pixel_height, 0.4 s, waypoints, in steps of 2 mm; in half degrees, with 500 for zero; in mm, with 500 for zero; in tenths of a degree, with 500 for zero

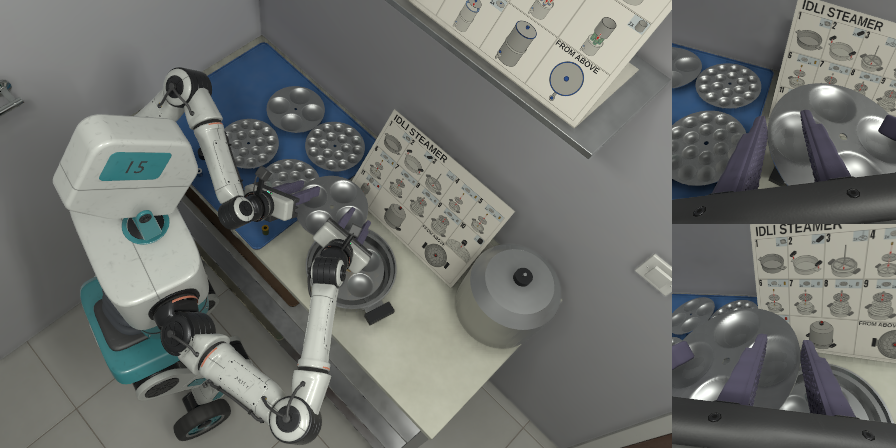R 135 1304 700, 31 54 78, 78 33 -53, 39. L 9 1307 785, 60 54 59, 80 -32 -51, 39. Base. Camera 2394, 5 88 46, 100 -6 0

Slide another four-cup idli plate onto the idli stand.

R354217545501498502499 L308189544499502498499 B500500471
